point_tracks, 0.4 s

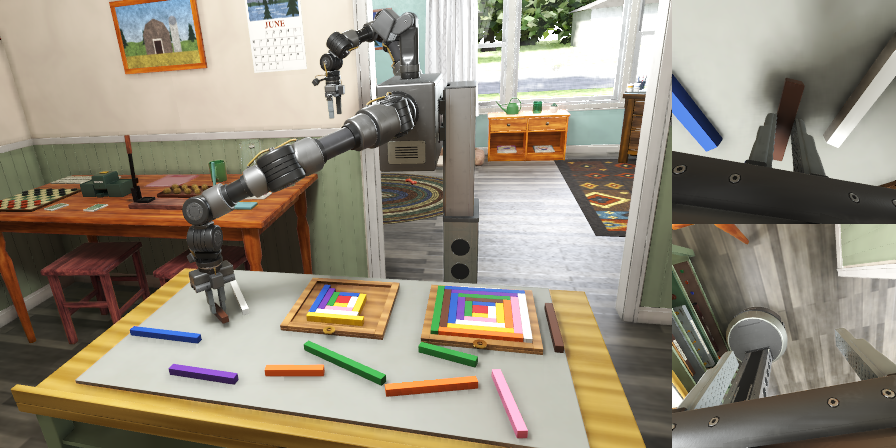R -2 -471 2033, 8 93 35, 26 -36 90, 110. L -329 231 1331, 7 93 35, 82 -26 51, 18. Base. Camera 711, -8 -93 -35
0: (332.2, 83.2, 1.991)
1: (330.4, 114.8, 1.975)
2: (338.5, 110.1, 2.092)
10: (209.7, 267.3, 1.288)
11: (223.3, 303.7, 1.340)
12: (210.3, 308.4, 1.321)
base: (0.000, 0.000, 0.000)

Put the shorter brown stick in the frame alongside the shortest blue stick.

0: (332.4, 83.2, 1.991)
1: (330.6, 114.7, 1.975)
2: (338.6, 110.1, 2.091)
10: (226.2, 259.6, 1.290)
11: (238.0, 296.5, 1.341)
12: (228.0, 300.7, 1.324)
